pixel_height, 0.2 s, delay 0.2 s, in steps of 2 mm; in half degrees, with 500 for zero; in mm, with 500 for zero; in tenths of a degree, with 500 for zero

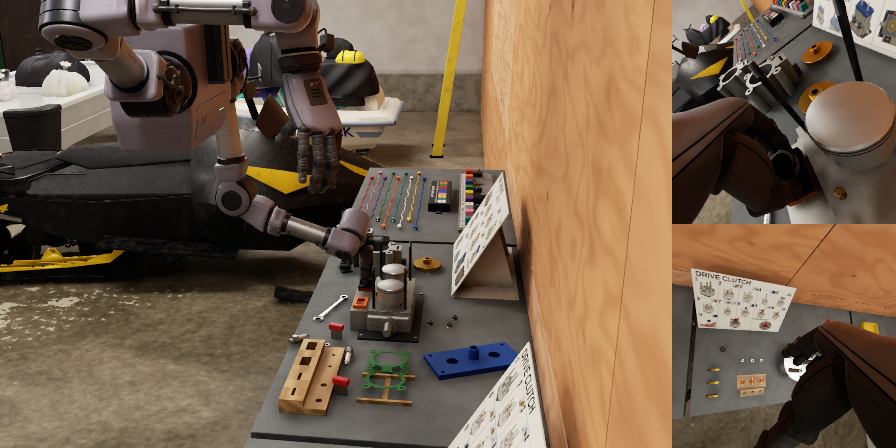R -57 302 1152, -36 89 29, 62 46 -64, 96, tips 15 -12 123, 26 105 124, 5 106 125, -16 106 122, -40 102 103. L 64 864 1979, 3 100 0, -12 0 -99, 26, tips 15 -26 124, 22 -66 125, 5 -67 125, -12 -43 56, -28 -40 51. Base. Camera 1753, -1 33 94, 100 2 0

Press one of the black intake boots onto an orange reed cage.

R303159726t500500500 L365277445500500500501t500501500i500499500m500499500r500500500l500500500 B500500500
